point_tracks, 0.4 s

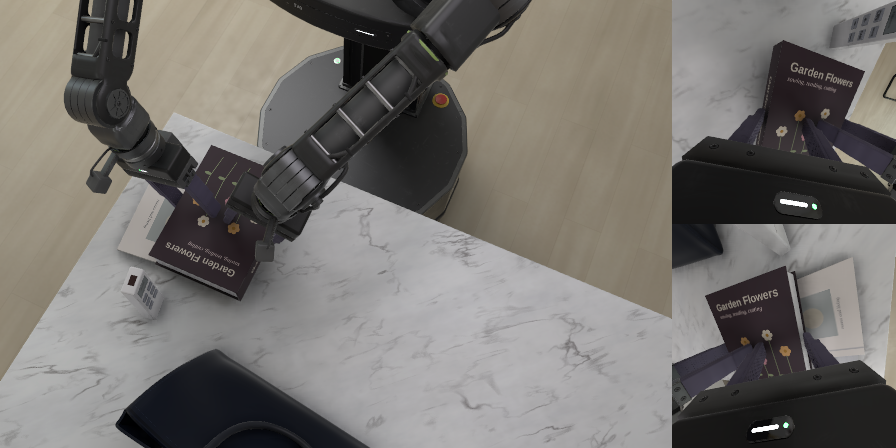R -228 -34 1139, 32 49 81, -86 -21 47, 65. L -134 4 1125, -31 24 92, -86 -48 -17, 66. Camera 1122, 0 -39 -92
0: (154.0, 159.9, 1.042)
1: (213.8, 207.4, 1.119)
2: (173.5, 197.0, 1.159)
10: (268.1, 206.0, 1.015)
11: (227.1, 212.6, 1.118)
12: (274.6, 238.3, 1.132)

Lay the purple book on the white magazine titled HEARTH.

0: (111.0, 156.6, 1.051)
1: (175.1, 201.1, 1.128)
2: (137.4, 195.0, 1.166)
10: (218.2, 191.8, 1.028)
11: (179.8, 202.0, 1.127)
12: (226.2, 224.1, 1.145)
